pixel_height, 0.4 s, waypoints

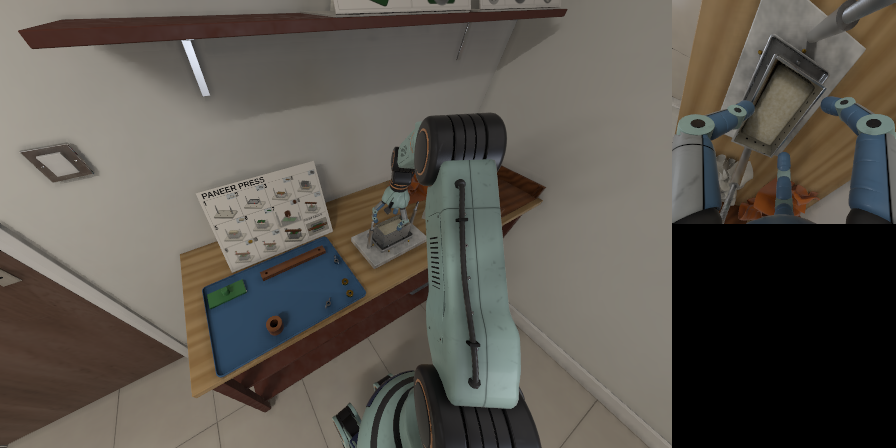R 208 597 609, 0 100 -1, -51 1 86, 87, tips 0 -46 147, 47 27 147, -46 27 147. Base. Camera 712, 0 71 70, 100 0 0

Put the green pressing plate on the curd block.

R388214136500500500499t500495500i497498500m502499500 B500500500
